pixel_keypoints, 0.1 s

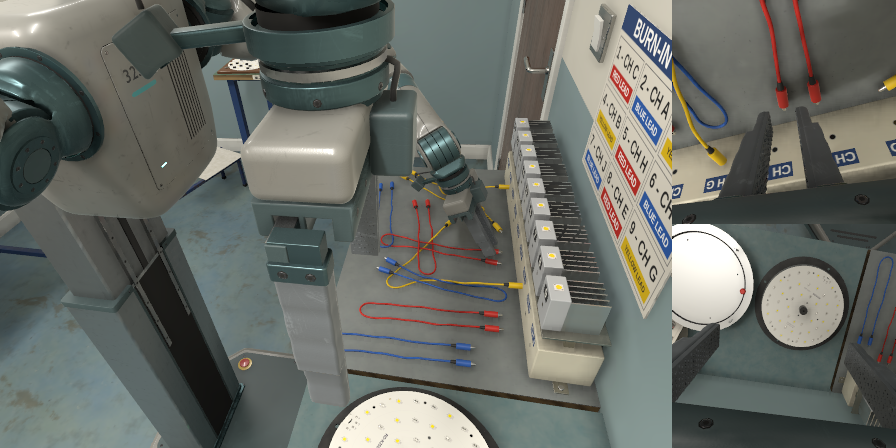R 10 59 322, 9 78 62, 21 -63 75, 128. L 342 48 959, 53 77 37, 39 -60 70, 25. Base. Camera 720, -9 -78 -62

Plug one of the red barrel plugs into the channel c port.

R499409500 L629477510653529510650548511 B500500500
